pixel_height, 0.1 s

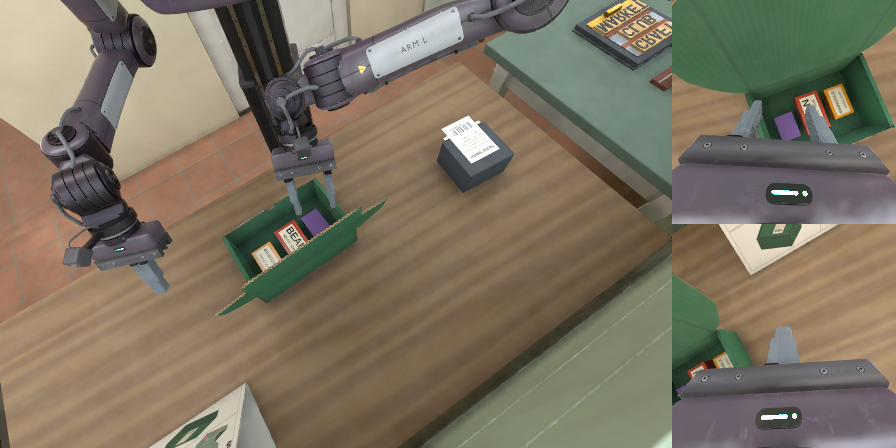R -376 572 148, 15 85 -51, -98 7 -17, 0. L -98 586 309, 10 82 -56, -98 0 -18, 58. Base. Camera 732, -9 91 41, 100 9 0

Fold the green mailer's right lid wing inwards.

R160285160500500500501 L314204145500500500500 B498497504
